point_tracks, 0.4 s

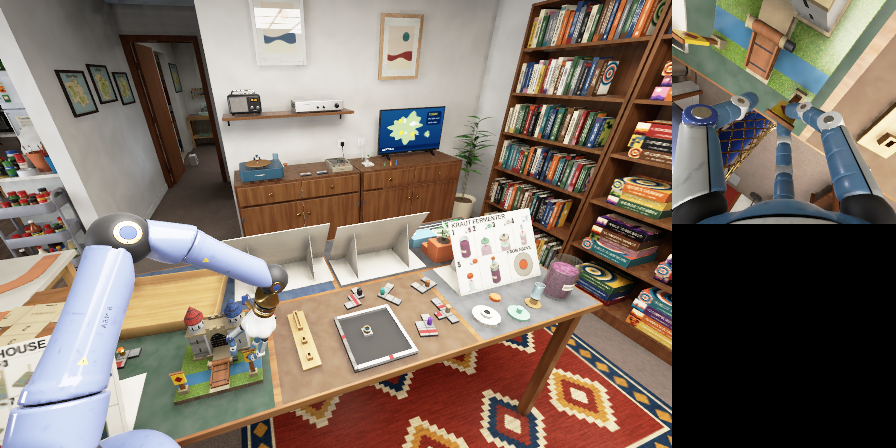R -242 360 787, -34 88 33, 92 23 33, 25, tips 0 -41 147, 10 4 147, -9 5 148. Base. Camera 801, -2 -88 -47
0: (259.6, 318.3, 0.748)
1: (240.7, 350.6, 0.780)
2: (257.1, 351.8, 0.795)
3: (0.000, -0.041, 0.147)
4: (0.010, 0.004, 0.147)
5: (-0.009, 0.005, 0.148)
base: (0.000, 0.000, 0.000)

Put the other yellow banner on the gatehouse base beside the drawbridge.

0: (260.1, 320.3, 0.752)
1: (244.1, 352.6, 0.786)
2: (254.9, 353.3, 0.796)
4: (0.005, 0.004, 0.146)
5: (-0.004, 0.004, 0.146)
